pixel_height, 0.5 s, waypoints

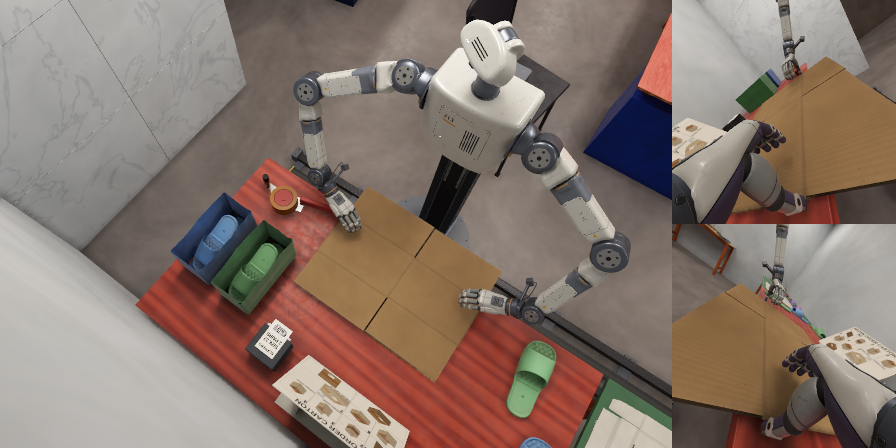R 48 1682 747, 23 93 -29, 58 -37 -72, 82, tips 16 -3 124, 21 95 126, 4 94 125, -13 95 122, -28 95 107. L 490 1685 429, -34 93 12, 87 36 -33, 82, tips 16 3 124, 21 -94 126, 4 -94 126, -13 -95 121, -27 -93 107. Base. Camera 1718, -1 92 40, 100 1 0

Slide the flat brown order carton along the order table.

R361206036500491499485t503510501 L482283033501508501485t504490501
